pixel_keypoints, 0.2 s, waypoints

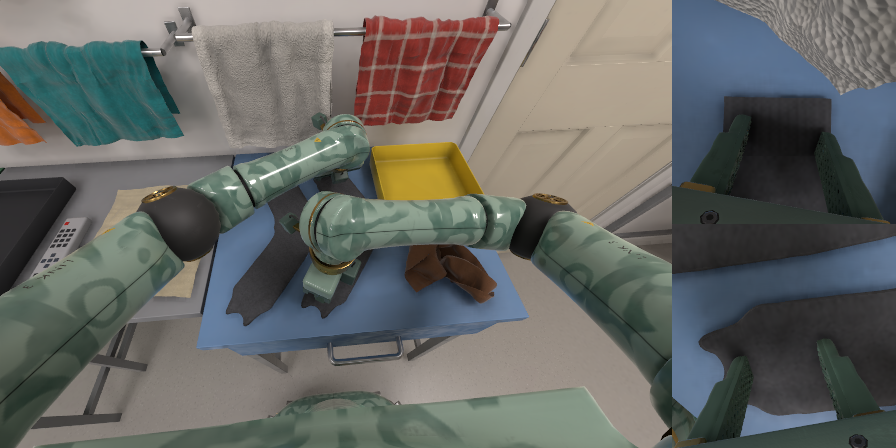R -16 114 492, -9 54 84, 39 -76 53, 50. L -16 -131 660, -16 7 99, 95 -25 17, 50. Base. Head -5 55. Camera 1283, 0 -57 -82

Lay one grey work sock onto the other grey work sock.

R496542513486600521497567500 L500402503502421500484426505 B500500499
